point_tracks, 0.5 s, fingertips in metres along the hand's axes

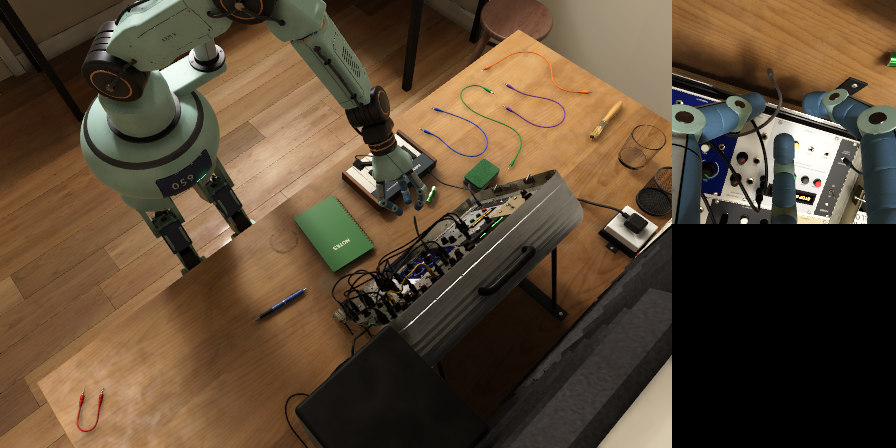R 164 -45 1171, 40 78 48, 83 -53 17, 33, tips 0 -25 147, 21 12 147, -21 12 147. Base. Camera 1099, -3 -50 -87
0: (388.5, 159.5, 1.113)
1: (397.2, 209.4, 1.166)
2: (415.9, 197.4, 1.175)
3 thumb: (0.000, -0.025, 0.147)
4 index: (0.021, 0.012, 0.147)
5 middle: (-0.021, 0.012, 0.147)
base: (0.000, 0.000, 0.000)

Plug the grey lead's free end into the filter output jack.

0: (389.8, 166.1, 1.146)
1: (403.6, 216.9, 1.174)
2: (413.6, 207.1, 1.200)
3 thumb: (0.000, -0.022, 0.147)
4 index: (0.018, 0.010, 0.147)
5 middle: (-0.018, 0.011, 0.147)
